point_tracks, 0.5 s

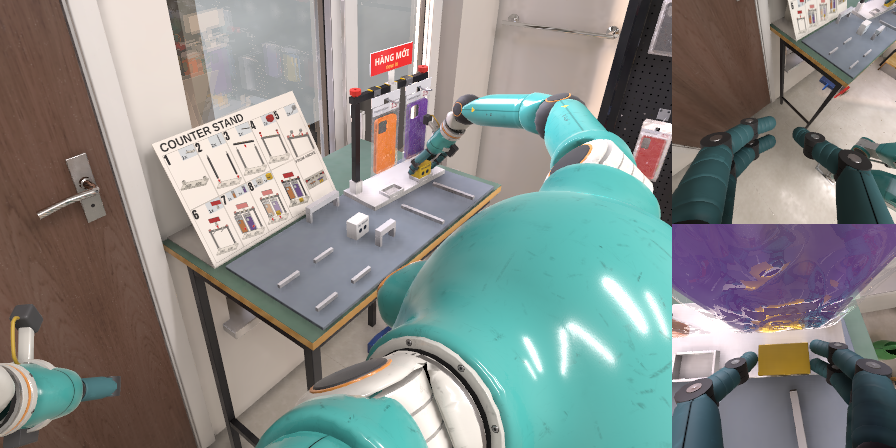R 238 -161 1407, -34 49 80, 75 -38 55, 57, tips 0 -38 145, 12 36 146, -12 36 146. L -290 187 579, -3 25 97, 100 -6 5, 18, tips 0 18 145, 12 -17 147, -12 -16 147. Base. Camera 713, -3 -83 -55
0: (443.0, 138.1, 1.310)
1: (411.6, 169.4, 1.386)
2: (429.7, 160.7, 1.428)
3: (0.000, -0.038, 0.145)
4: (0.012, 0.036, 0.146)
5: (-0.012, 0.036, 0.146)
10: (21.5, 395.3, 0.463)
11: (98.0, 385.3, 0.580)
12: (64.4, 387.9, 0.578)
13: (0.000, 0.018, 0.145)
14: (0.012, -0.017, 0.147)
15: (-0.012, -0.016, 0.147)
base: (0.000, 0.000, 0.000)

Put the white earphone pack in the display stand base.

0: (445.3, 131.4, 1.237)
1: (411.5, 165.5, 1.310)
2: (431.2, 155.4, 1.355)
3: (0.000, -0.039, 0.145)
4: (0.012, 0.038, 0.146)
5: (-0.012, 0.039, 0.146)
10: (21.5, 395.3, 0.463)
11: (97.9, 385.3, 0.580)
12: (64.4, 387.9, 0.578)
14: (0.012, -0.016, 0.147)
15: (-0.012, -0.017, 0.147)
